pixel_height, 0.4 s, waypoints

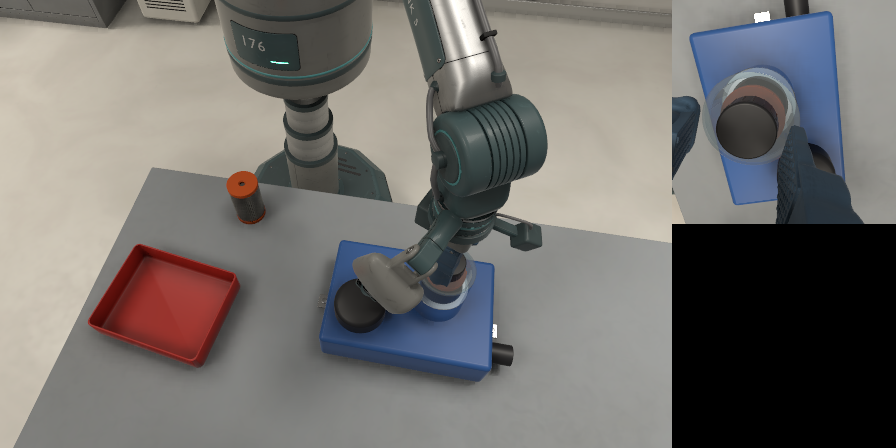R 121 574 276, 0 100 0, -60 0 -80, 57. Base. Camera 790, -2 85 52, 100 3 0

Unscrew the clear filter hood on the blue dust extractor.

R440275194500500500495 B500500500
